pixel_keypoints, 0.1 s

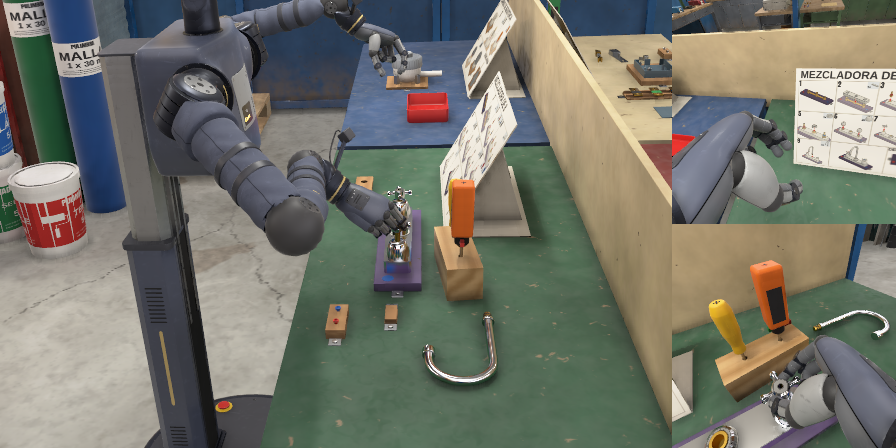R 123 0 1649, 54 46 70, 65 30 -70, 8, tips 16 31 124, 16 63 125, 6 45 63, -10 43 56, -22 42 51. L 143 -396 2081, 24 97 -4, -92 22 -32, 38, tips 15 -21 124, 23 -74 125, 6 -73 126, -10 -41 66, -21 -39 60. Base. Camera 838, -6 -90 -43

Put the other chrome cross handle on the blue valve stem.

R529459501555499499562504502t502513496i502488496m500500500r500500500l500500500 L543202500t501500500r500500499l501500499 B500500500
